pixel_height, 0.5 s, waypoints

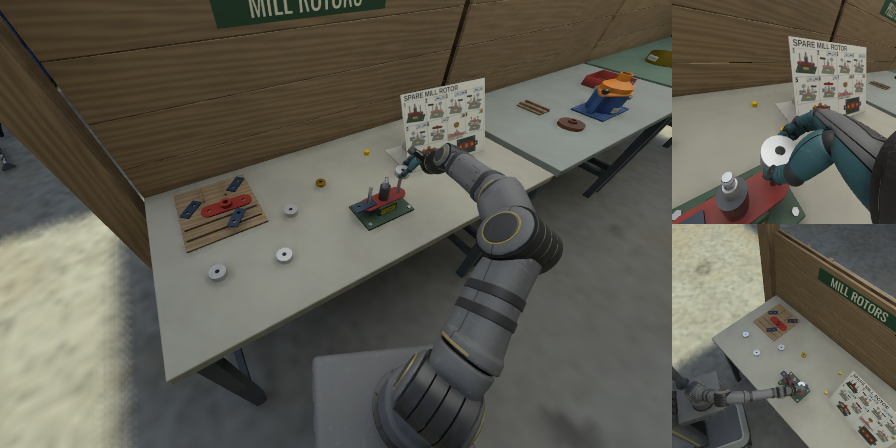R 220 519 691, -54 81 24, 41 0 91, 42, tips 11 13 104, 19 67 105, 5 68 105. Base. Head -6 49. Camera 671, 0 75 66, 100 0 0

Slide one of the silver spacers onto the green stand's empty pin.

R401172140500500500485t505535489i499477494m500485497 E499500
